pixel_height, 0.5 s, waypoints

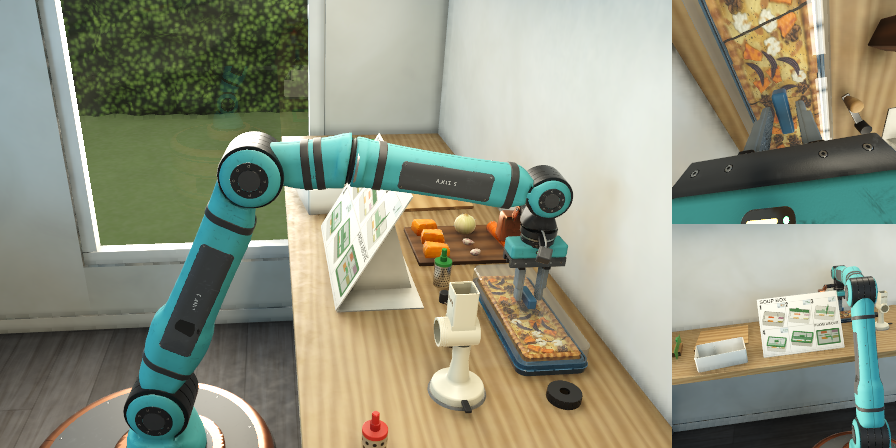R 398 682 1116, 0 100 0, -100 0 -9, 32. Base. Camera 761, 0 43 90, 100 -1 0

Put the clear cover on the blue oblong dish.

R518253169500502500559 B500499500
